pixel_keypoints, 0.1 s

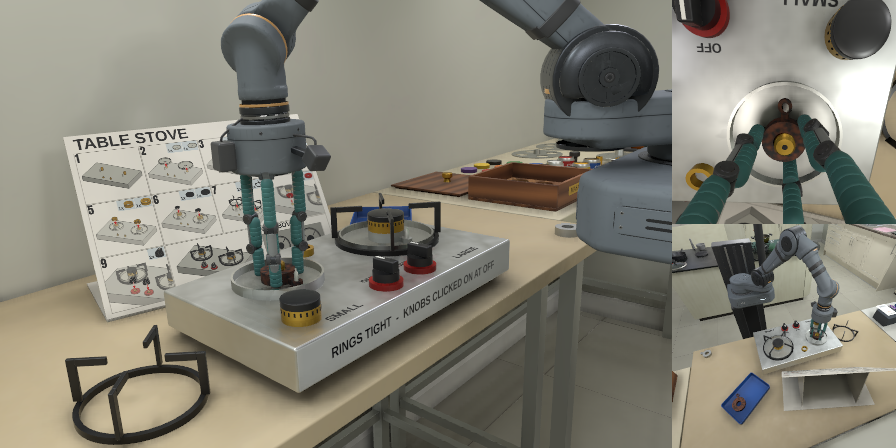R -80 61 783, 5 96 27, 2 27 -96, 45. Camera 356, -5 -96 -27

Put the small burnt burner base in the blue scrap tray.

R434433499443551493439571505
